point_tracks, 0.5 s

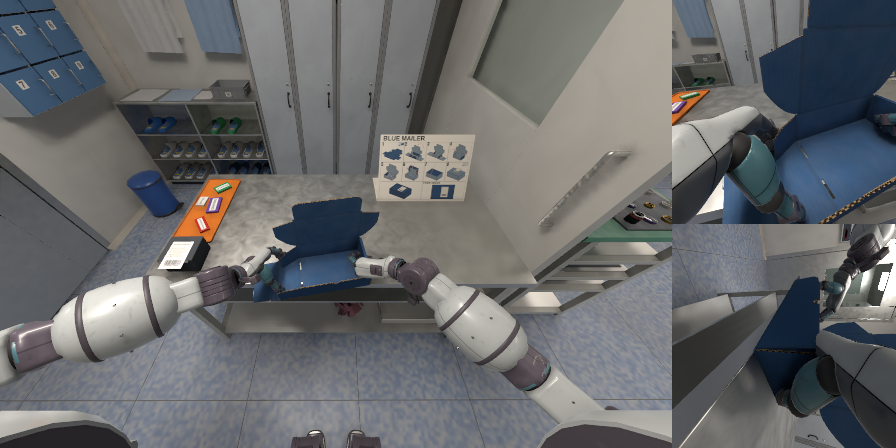R 102 128 834, -7 -19 98, -100 5 -6, 4, tips 21 49 152, 29 72 154, 6 74 154. L -188 169 783, 47 51 71, 7 79 -61, 101, tips 21 2 153, 29 -119 154, 6 -118 155. Base. Head 0 48. Camera 1533, 0 -67 -74
0: (369.4, 270.1, 0.716)
1: (365.5, 257.2, 0.834)
2: (359.2, 257.5, 0.833)
3: (0.021, 0.049, 0.152)
4: (0.029, 0.072, 0.154)
5: (0.006, 0.074, 0.154)
10: (256.1, 257.4, 0.697)
11: (279.7, 288.0, 0.746)
12: (282.3, 256.2, 0.820)
13: (0.021, 0.002, 0.153)
14: (0.029, -0.119, 0.154)
15: (0.006, -0.118, 0.155)
base: (0.000, 0.000, 0.000)
head: (-0.001, 0.835)

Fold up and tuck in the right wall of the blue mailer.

0: (369.5, 273.9, 0.725)
1: (364.9, 258.8, 0.841)
2: (359.7, 259.2, 0.840)
3: (0.026, 0.082, 0.136)
4: (0.029, 0.051, 0.145)
5: (0.007, 0.063, 0.149)
10: (265.2, 259.3, 0.694)
11: (289.9, 288.0, 0.747)
12: (291.4, 255.8, 0.815)
13: (0.022, 0.002, 0.153)
14: (0.030, -0.117, 0.155)
15: (0.006, -0.119, 0.155)
head: (0.001, 0.835)
